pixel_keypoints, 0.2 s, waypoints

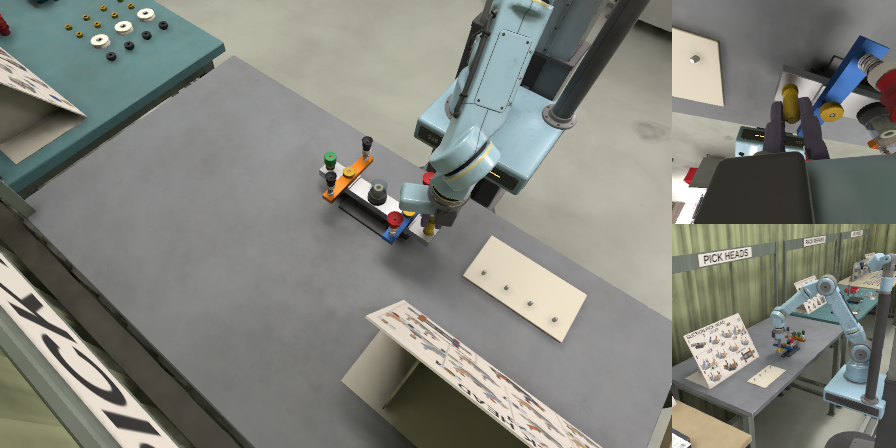R 189 -3 789, -1 50 87, -99 -14 8, 15. Base. Camera 775, 1 -50 -86

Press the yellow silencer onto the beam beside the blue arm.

R613445510603500509592498508 B500500500
